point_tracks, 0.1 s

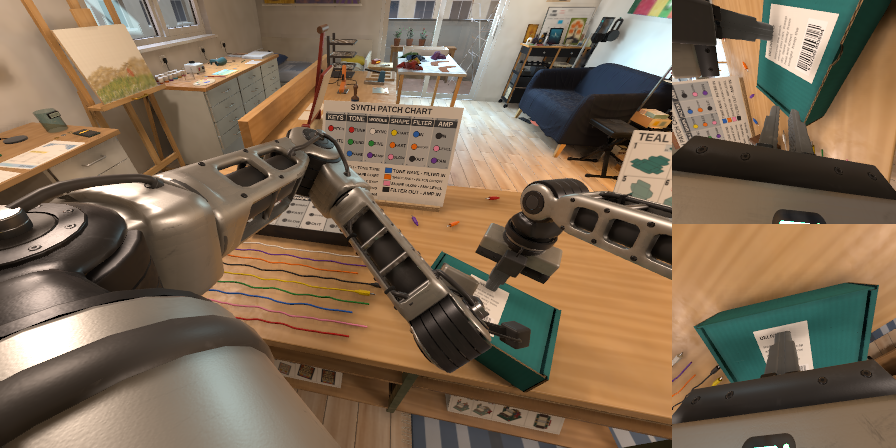R 319 120 504, 0 74 67, 77 42 -47, 0. L 189 123 459, 34 5 94, -44 89 11, 14. Base. Head 43 42. Camera 523, 0 -74 -67
0: (521.9, 241.3, 0.424)
1: (487.1, 279.7, 0.509)
2: (497.6, 285.0, 0.500)
10: (442.1, 307.5, 0.346)
11: (433.2, 297.7, 0.461)
12: (442.1, 281.8, 0.457)
base: (0.000, 0.000, 0.000)
head: (0.751, 0.735)

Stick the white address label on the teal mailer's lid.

0: (521.5, 245.4, 0.408)
1: (485.5, 284.8, 0.492)
2: (496.6, 289.6, 0.484)
10: (418.4, 267.0, 0.367)
11: (410.5, 275.8, 0.480)
12: (419.3, 260.6, 0.481)
head: (0.748, 0.735)
